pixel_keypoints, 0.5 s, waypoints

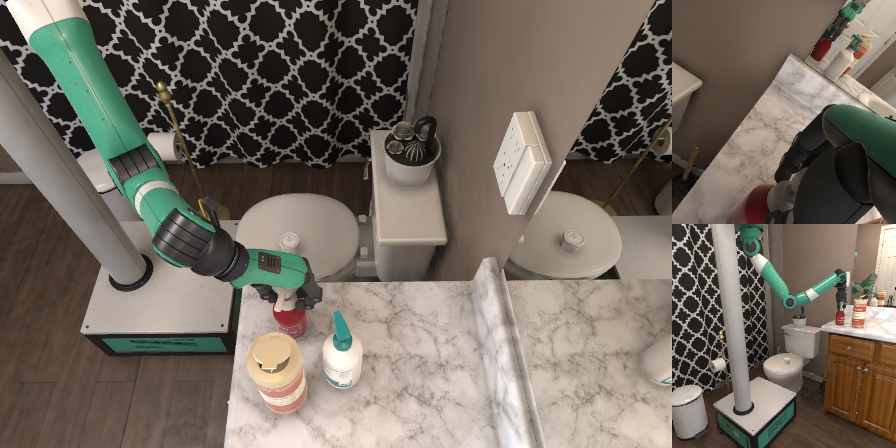R -93 135 887, 1 57 82, 100 -1 0, 31, tips 22 32 153, 30 83 155, 5 84 154. Camera 1806, -1 -57 -82

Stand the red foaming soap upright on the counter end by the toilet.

R443557500433605500468605500t500492500i500508500m500507500
